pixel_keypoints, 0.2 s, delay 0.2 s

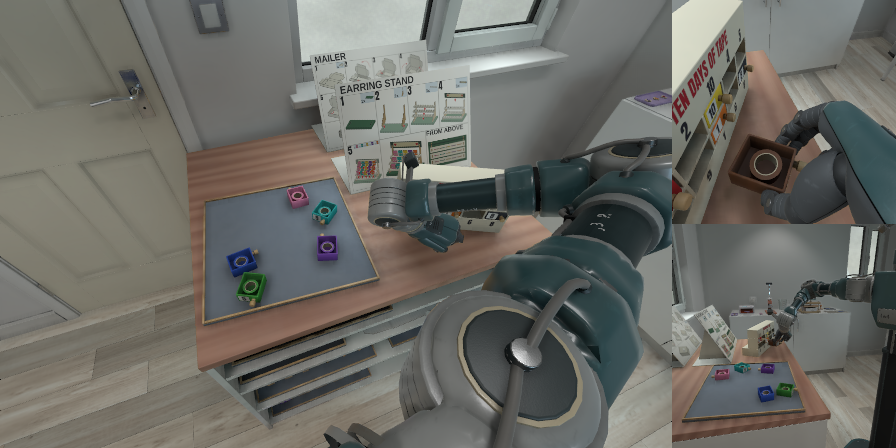R 228 19 692, 16 23 96, 95 23 -22, 43, tips 15 19 124, 23 77 125, 6 77 125, -10 42 56, -22 42 51. Base. Head -50 48. Camera 1421, 0 -67 -74

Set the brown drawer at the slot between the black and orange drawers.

R640496490611512489633516498t501520495i499489498m499489497r500500500l501500500 B500500500
